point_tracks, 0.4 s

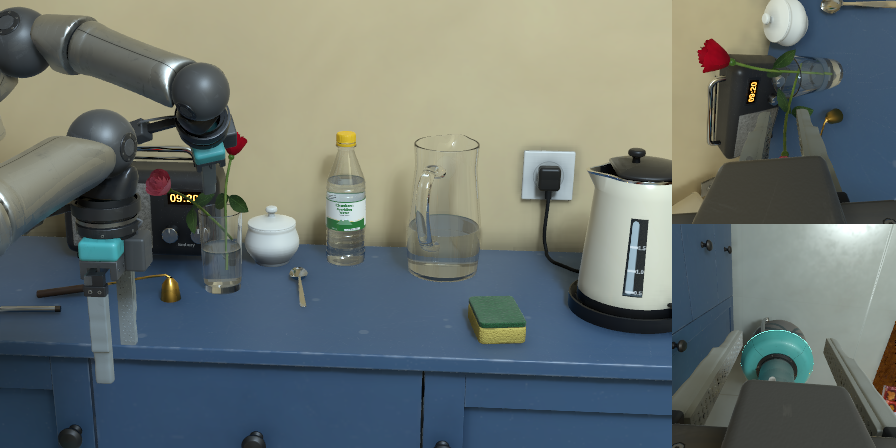R -233 136 1114, 0 95 33, -8 33 -94, 80. L -182 -67 1462, -9 40 91, 28 89 -37, 24. Camera 620, 0 -95 -33
0: (108.2, 245.0, 1.074)
1: (128.8, 330.8, 1.161)
2: (102.4, 372.2, 1.067)
10: (202.6, 133.9, 1.352)
11: (208.9, 188.8, 1.454)
12: (201.5, 161.6, 1.470)

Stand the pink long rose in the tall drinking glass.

0: (108.3, 245.2, 1.074)
1: (128.8, 331.0, 1.161)
2: (102.4, 372.5, 1.067)
10: (217.4, 142.6, 1.359)
11: (208.1, 196.4, 1.458)
12: (206.2, 168.3, 1.475)
